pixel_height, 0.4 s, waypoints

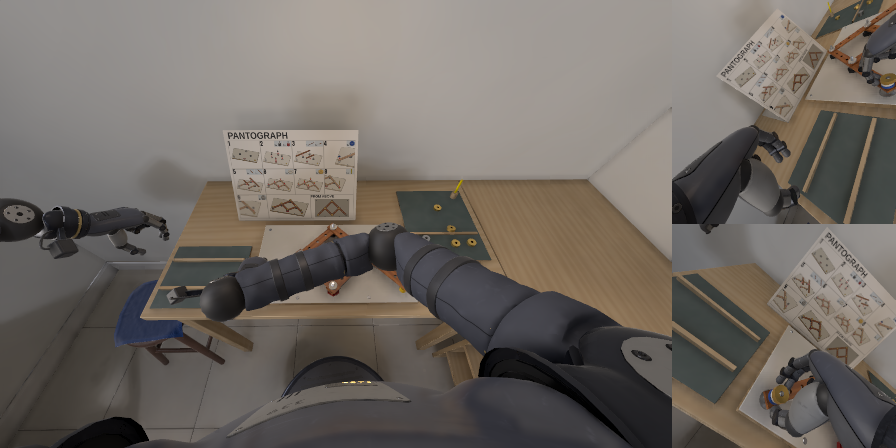R -205 572 232, 0 100 0, -4 0 100, 31, tips 14 24 124, 24 70 126, 6 69 125, -10 40 66, -22 39 59. L -475 490 311, 0 100 0, -56 0 -83, 41, tips 15 -19 124, 24 -75 125, 6 -75 125, -10 -40 65, -21 -39 59. Base. Head -9 53. Camera 641, 0 80 61, 100 0 0

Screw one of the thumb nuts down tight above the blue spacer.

R258283070500441501495t501502500i500497500m500497500r500500499l500500500 L151242151500500500501t500500500i500500500m500500500r500500500l500499499 B500500500
